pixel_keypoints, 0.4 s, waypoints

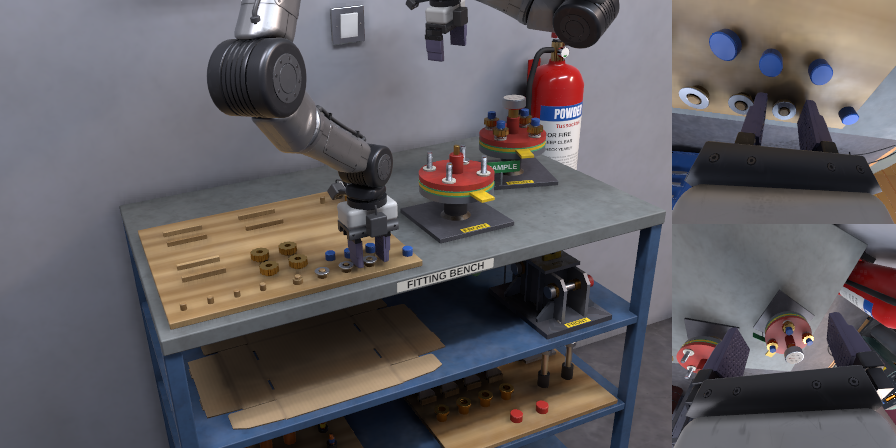R 258 -409 1604, 13 83 54, 60 -50 62, 94. L 60 56 1246, 6 91 42, 93 -21 32, 39. Base. Camera 609, -6 -91 -42

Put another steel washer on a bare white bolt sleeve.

R607159500597249500621224500 L529453499542541497522548503 B500500500
